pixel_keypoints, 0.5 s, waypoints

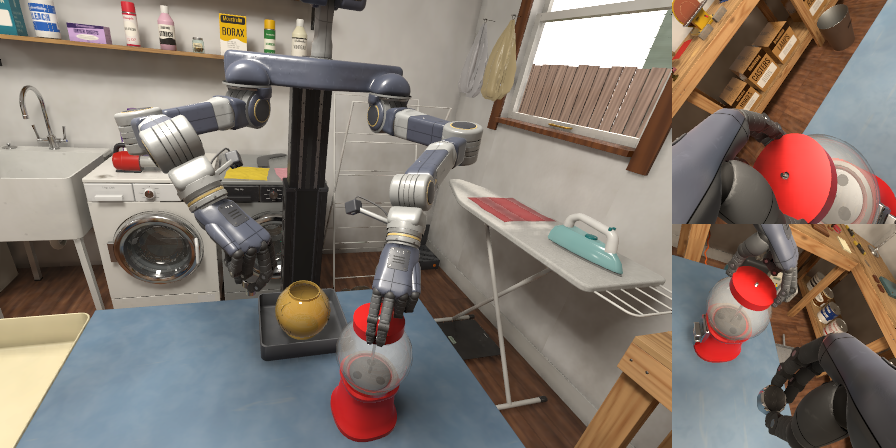R -144 91 557, -8 90 43, 92 24 -31, 18, tips 14 30 124, 24 66 125, 5 59 125, -10 43 56, -22 42 51. L 78 170 603, -9 90 42, 25 -39 89, 84, tips 16 2 124, 23 -96 125, 6 -97 125, -10 -43 56, -22 -42 51. Base. Camera 1468, 9 -90 -43

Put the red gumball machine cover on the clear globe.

R410483498407579494418585503t503518495i498486496m500496498r500499500l501499500 L554550492546613485539662508t500475500i498514501m501511500r500500500l500500500 B500500500
